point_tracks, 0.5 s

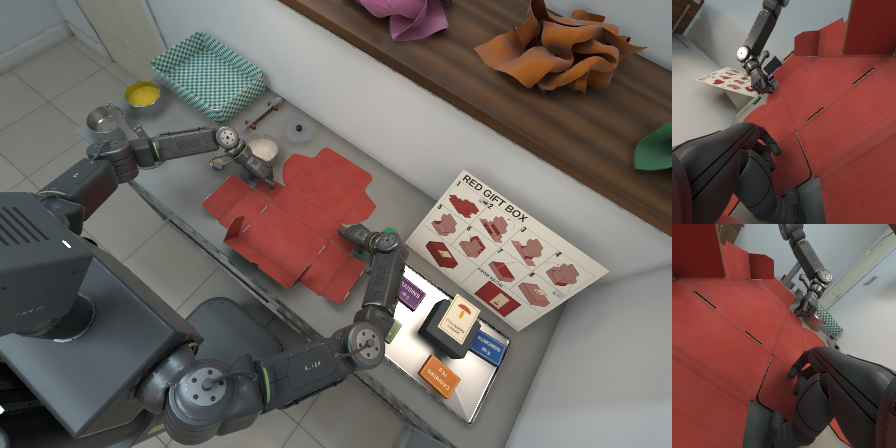R 40 61 1036, -20 30 93, -72 -69 7, 28, tips 13 11 90, 13 68 91, 5 36 62, -9 33 56, -18 33 50. L -242 -129 1094, 6 47 88, -88 -39 27, 29, tips 13 -11 91, 13 -68 91, 5 -37 63, -8 -34 56, -18 -33 51. Base. Camera 967, 8 -40 -91
0: (357.4, 231.8, 0.924)
1: (353.1, 247.4, 1.035)
2: (342.2, 236.9, 1.038)
3: (0.013, 0.011, 0.090)
4: (0.013, 0.068, 0.091)
5: (0.005, 0.036, 0.062)
6: (-0.009, 0.033, 0.056)
7: (-0.018, 0.033, 0.050)
10: (253.2, 162.1, 0.988)
11: (257.3, 182.2, 1.101)
12: (269.2, 187.3, 1.088)
13: (0.013, -0.011, 0.091)
14: (0.013, -0.068, 0.091)
15: (0.005, -0.037, 0.063)
16: (-0.008, -0.034, 0.056)
17: (-0.018, -0.033, 0.051)
base: (0.000, 0.000, 0.000)

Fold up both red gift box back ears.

0: (355.1, 229.9, 0.922)
1: (351.0, 245.7, 1.033)
2: (340.0, 235.1, 1.036)
3: (0.013, 0.011, 0.091)
5: (0.005, 0.037, 0.062)
10: (255.0, 162.7, 0.983)
11: (258.9, 182.8, 1.095)
12: (270.9, 188.0, 1.083)
13: (0.013, -0.012, 0.090)
14: (0.013, -0.067, 0.091)
15: (0.005, -0.037, 0.062)
16: (-0.009, -0.034, 0.056)
